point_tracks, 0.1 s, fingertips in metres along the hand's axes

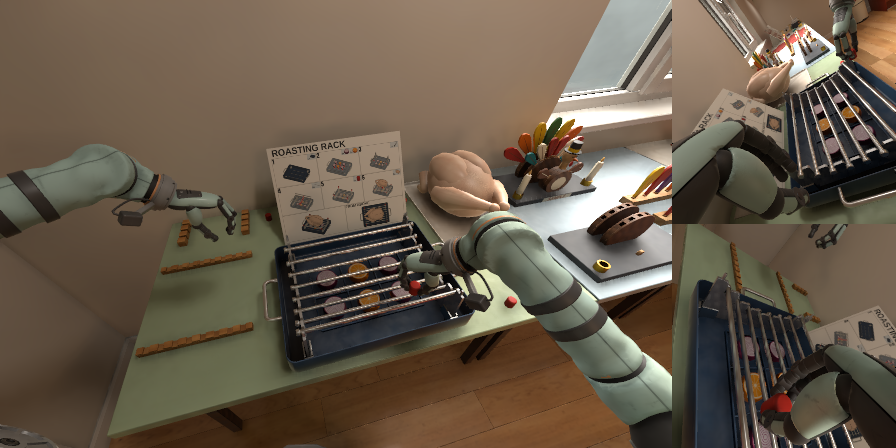R 157 128 531, 4 73 68, -83 -36 43, 14, tips 14 26 104, 18 52 105, 3 52 104. L -234 18 542, 19 78 60, -82 46 -34, 18, tips 13 -24 105, 18 -54 105, 4 -54 106. Base. Head 16 37. Camera 629, -3 -73 -68
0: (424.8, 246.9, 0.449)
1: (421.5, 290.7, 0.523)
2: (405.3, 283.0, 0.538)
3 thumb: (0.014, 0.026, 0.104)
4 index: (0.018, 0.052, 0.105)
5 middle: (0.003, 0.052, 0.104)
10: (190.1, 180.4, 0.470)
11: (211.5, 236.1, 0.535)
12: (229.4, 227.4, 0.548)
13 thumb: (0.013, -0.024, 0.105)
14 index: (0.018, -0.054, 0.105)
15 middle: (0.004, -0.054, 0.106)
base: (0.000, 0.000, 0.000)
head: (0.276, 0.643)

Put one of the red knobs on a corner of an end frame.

0: (398.0, 255.1, 0.439)
1: (394.9, 296.5, 0.518)
2: (385.1, 292.4, 0.525)
3 thumb: (0.014, 0.036, 0.100)
4 index: (0.018, 0.048, 0.104)
5 middle: (0.004, 0.048, 0.103)
10: (190.1, 180.4, 0.470)
11: (211.7, 236.1, 0.536)
12: (229.4, 227.4, 0.548)
14 index: (0.018, -0.053, 0.105)
